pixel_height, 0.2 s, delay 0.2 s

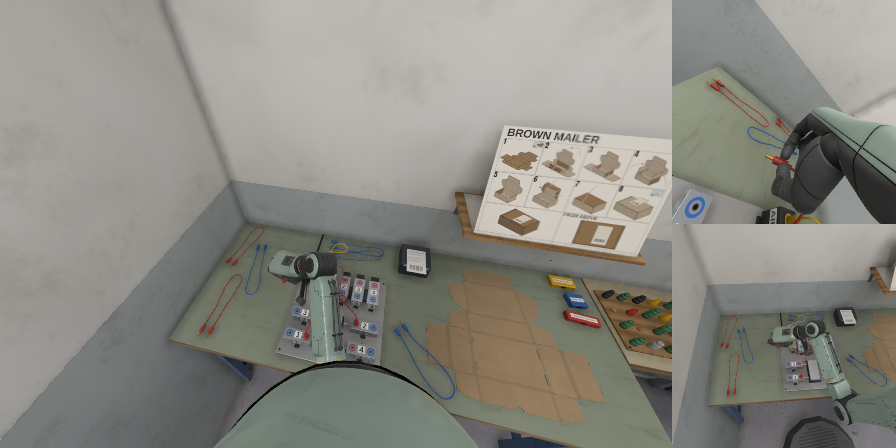R -179 741 454, -9 97 25, -90 -18 39, 0, tips 22 41 129, 26 66 131, 8 54 76, -13 52 68. Base. Head 7 46. Camera 893, 0 72 70, 100 0 0

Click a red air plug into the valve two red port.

R310269157529471489499t501507497i501493496m500500500 B500500500
